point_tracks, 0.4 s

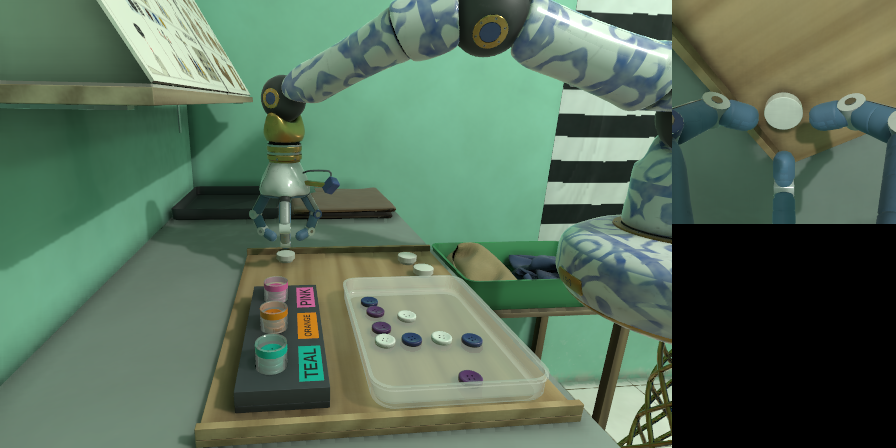R -91 34 753, -2 96 29, -81 15 -56, 42, tips 0 -29 133, 25 14 133, -25 14 133. Base. Camera 1092, 2 -96 -28
0: (283.9, 176.4, 0.719)
1: (299.6, 238.7, 0.771)
2: (269.7, 244.7, 0.736)
3: (0.000, -0.029, 0.133)
4: (0.025, 0.014, 0.133)
5: (-0.025, 0.014, 0.133)
base: (0.000, 0.000, 0.000)

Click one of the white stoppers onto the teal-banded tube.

0: (283.9, 189.8, 0.726)
1: (299.2, 250.7, 0.778)
2: (269.8, 257.1, 0.743)
4: (0.025, 0.014, 0.132)
